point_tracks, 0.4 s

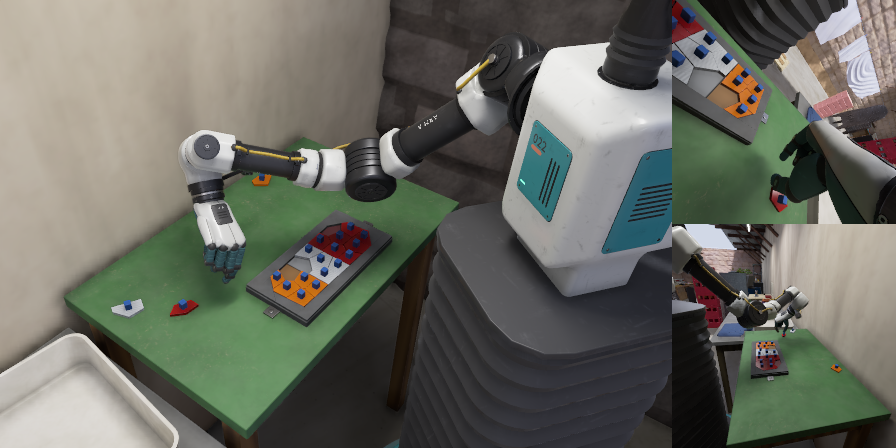R -219 90 1130, -25 86 44, 68 48 -55, 11, tips 15 28 125, 15 65 126, 6 43 74, -10 40 66, -21 39 59. Base. Camera 1726, 3 -77 -64
0: (231.0, 215.8, 1.076)
1: (215.4, 266.0, 1.138)
2: (224.7, 274.6, 1.121)
3: (0.015, 0.028, 0.125)
4: (0.015, 0.065, 0.126)
5: (0.006, 0.043, 0.074)
6: (-0.010, 0.040, 0.066)
7: (-0.021, 0.039, 0.059)
base: (0.000, 0.000, 0.000)

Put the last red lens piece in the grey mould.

0: (201.3, 228.5, 1.063)
1: (180.1, 280.3, 1.112)
2: (189.8, 289.2, 1.096)
4: (0.014, 0.065, 0.126)
5: (0.006, 0.044, 0.074)
6: (-0.010, 0.041, 0.065)
